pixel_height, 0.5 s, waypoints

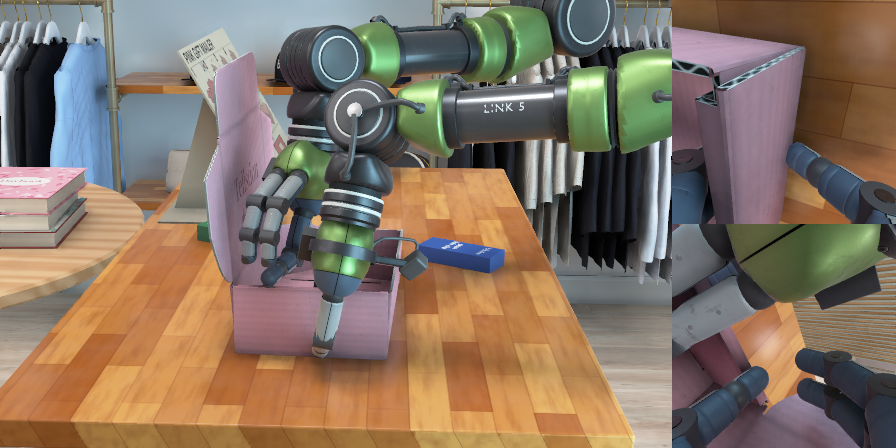R -71 317 997, -33 61 -72, -25 -79 -56, 19, tips 0 -20 146, 12 16 147, -12 16 146. L -13 401 990, -18 93 32, -10 31 -95, 6, tips 0 9 144, 12 -13 146, -12 -15 145. Base. Camera 422, 0 27 96, 100 0 0

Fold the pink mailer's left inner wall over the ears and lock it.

R269244120501500499509t500497500i500499500m500500500 L321339021499500499494t500496497i500509496m500503499 B500500500
